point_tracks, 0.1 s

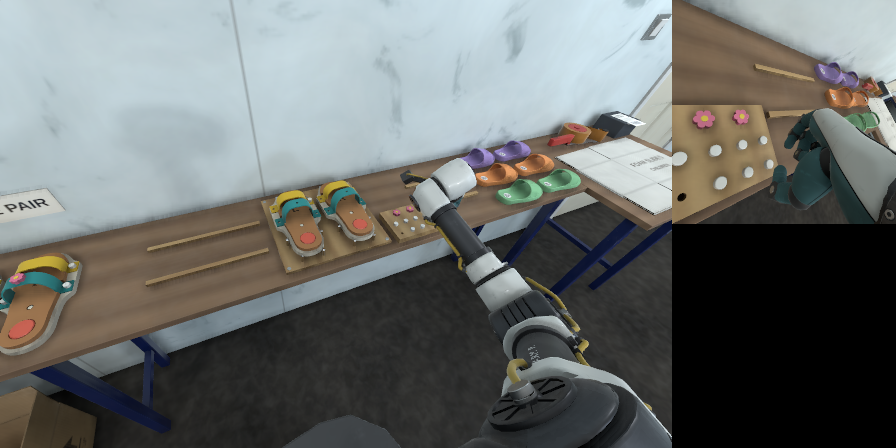R 287 -23 811, 5 73 68, 37 -64 67, 14, tips 18 27 107, 18 67 108, 6 43 75, -10 40 66, -21 39 59. Base. Head -30 40. Camera 583, 4 -71 -71
0: (443.5, 180.1, 0.730)
1: (433.8, 218.6, 0.800)
2: (435.4, 211.4, 0.823)
3: (0.018, 0.027, 0.107)
4: (0.018, 0.067, 0.108)
5: (0.006, 0.043, 0.075)
6: (-0.010, 0.040, 0.066)
7: (-0.021, 0.039, 0.059)
base: (0.000, 0.000, 0.000)
head: (-0.518, 0.698)

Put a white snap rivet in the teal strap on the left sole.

0: (442.3, 184.6, 0.740)
1: (432.8, 222.3, 0.810)
2: (434.4, 215.0, 0.832)
3: (0.018, 0.026, 0.107)
head: (-0.515, 0.699)
